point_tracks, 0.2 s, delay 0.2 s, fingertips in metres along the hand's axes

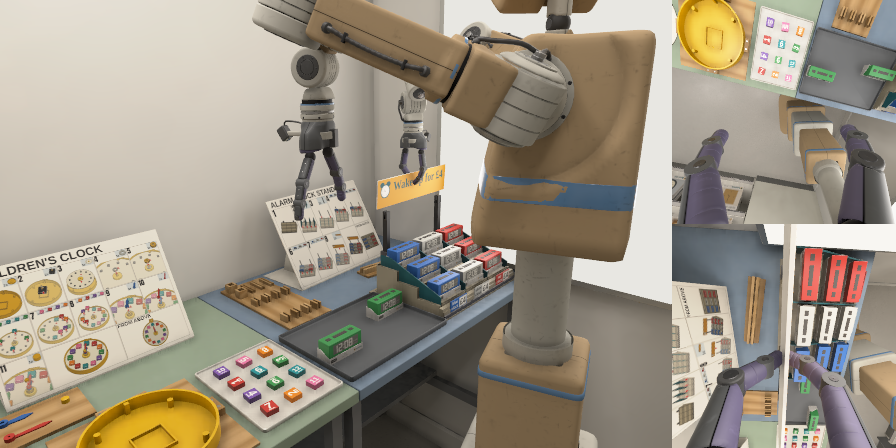R 240 -137 1528, 5 96 28, 70 17 -70, 0, tips 0 -7 145, 0 7 146. L -26 -39 899, 3 96 28, 49 -26 83, 126, tips 0 75 146, 0 -74 147. Base. Camera 636, -3 -96 -29
0: (412.3, 139.9, 1.495)
1: (409.8, 178.5, 1.535)
2: (415.0, 179.2, 1.521)
3 thumb: (0.000, -0.007, 0.145)
4 index: (0.000, 0.007, 0.146)
10: (317.6, 135.2, 0.865)
11: (340.0, 193.1, 0.960)
12: (298.3, 211.3, 0.839)
13 thumb: (0.000, 0.075, 0.146)
14 index: (0.000, -0.074, 0.147)
base: (0.000, 0.000, 0.000)

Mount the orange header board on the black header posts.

0: (411.1, 143.4, 1.500)
1: (410.1, 182.1, 1.537)
2: (415.3, 182.5, 1.523)
3 thumb: (0.000, 0.010, 0.136)
4 index: (0.000, -0.021, 0.129)
10: (317.4, 135.3, 0.865)
11: (339.9, 193.1, 0.960)
12: (298.1, 211.4, 0.839)
